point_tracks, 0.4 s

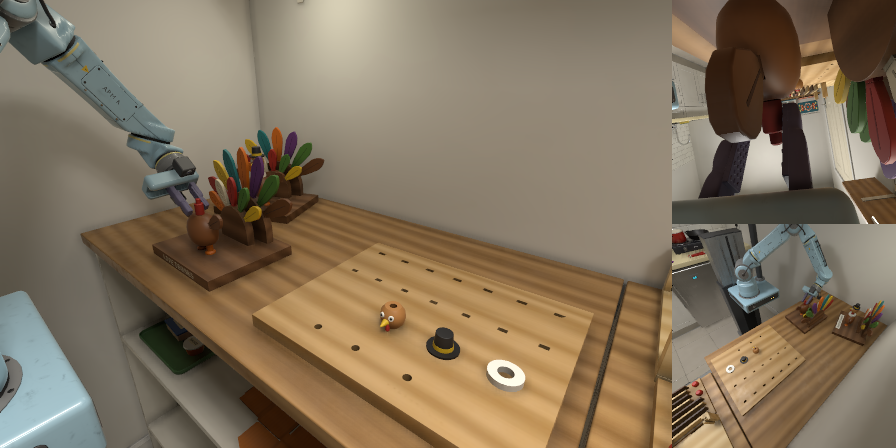R -278 -41 748, 63 75 -19, 60 -32 73, 27. Base. Camera 363, -1 -93 -38
0: (168.4, 161.2, 0.770)
1: (189.9, 206.5, 0.731)
2: (209.7, 200.2, 0.765)
base: (0.000, 0.000, 0.000)

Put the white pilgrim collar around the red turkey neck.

0: (162.8, 148.5, 0.775)
1: (183.9, 192.9, 0.735)
2: (203.8, 187.2, 0.769)
